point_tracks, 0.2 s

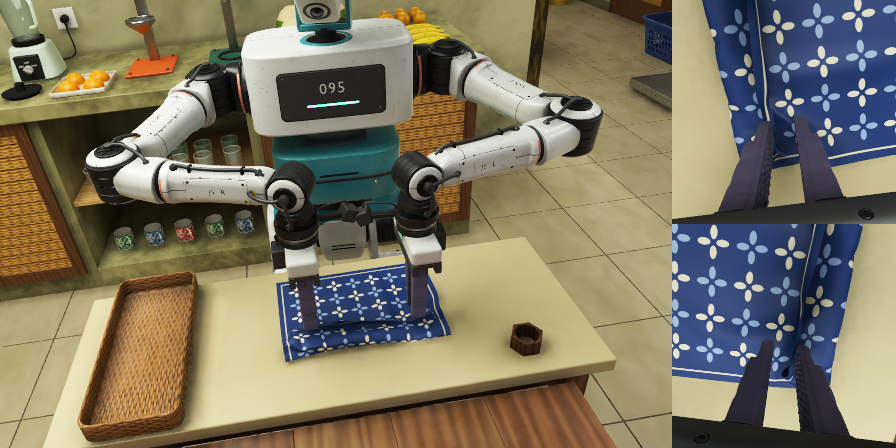R -46 160 942, 8 83 55, 13 54 -83, 22. L 141 142 959, 8 83 56, -14 -54 83, 22. Base. Camera 694, -8 -83 -55
0: (300.9, 260.6, 0.876)
1: (307.6, 307.3, 0.959)
2: (309.7, 323.8, 0.925)
10: (415.4, 249.0, 0.892)
11: (412.0, 295.8, 0.976)
12: (418.1, 311.5, 0.942)
base: (0.000, 0.000, 0.000)

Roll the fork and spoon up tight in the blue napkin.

0: (297.0, 235.6, 0.891)
1: (303.8, 283.2, 0.976)
2: (306.0, 299.5, 0.939)
10: (411.1, 223.7, 0.906)
11: (407.9, 271.5, 0.991)
12: (414.2, 287.2, 0.954)
